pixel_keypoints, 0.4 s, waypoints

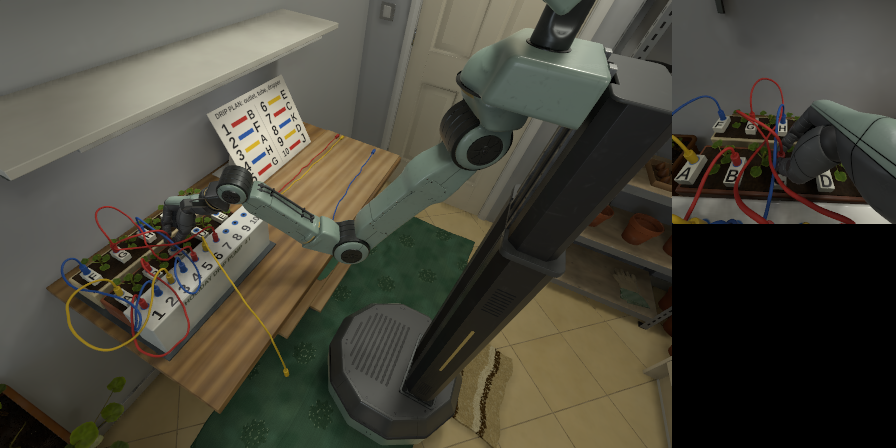R -427 41 845, -43 84 32, -73 -53 42, 0, tips 20 41 149, 23 68 151, 8 54 76, -13 52 67. Base. Camera 1613, 9 -69 -72

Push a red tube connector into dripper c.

R348459495337522497334518493t502516495i502484494m500500500r500500500 B500500500
